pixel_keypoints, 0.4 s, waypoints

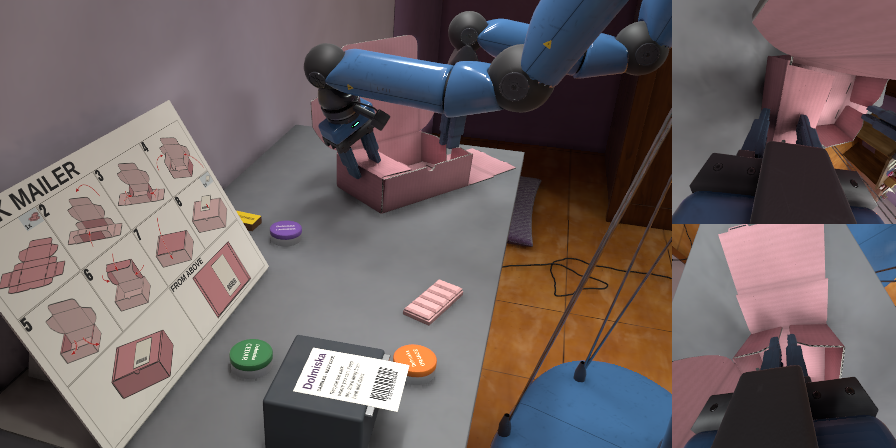R 236 -173 1380, -7 86 50, 58 45 -69, 12. L 52 -115 1262, 31 66 69, 74 -62 26, 40. Base. Camera 575, 1 -88 -47

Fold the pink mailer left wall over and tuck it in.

R621295503606373504618383501 L511334503538395502517420503 B500500500
